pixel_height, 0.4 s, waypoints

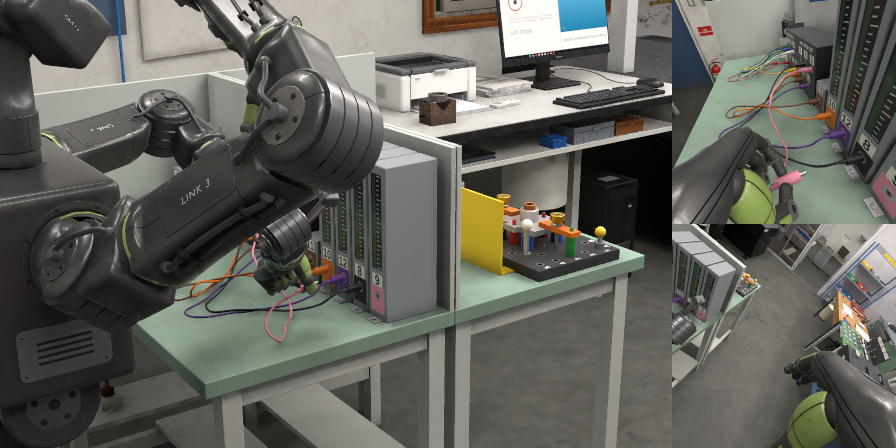R -60 270 1155, 0 100 0, 85 0 53, 96, tips 15 -12 123, 21 106 124, 4 106 125, -13 107 122, -28 104 102. L -69 637 1578, 38 87 32, 62 2 -78, 2, tips 18 -34 107, 18 -57 109, 7 -45 63, -10 -43 56, -22 -42 51. Base. Camera 710, -1 31 95, 100 3 0

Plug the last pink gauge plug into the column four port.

R290136440500500500500t500500500 L349301048501510500498t501486492i503514492m500501500r500500500l501501501 B500499500
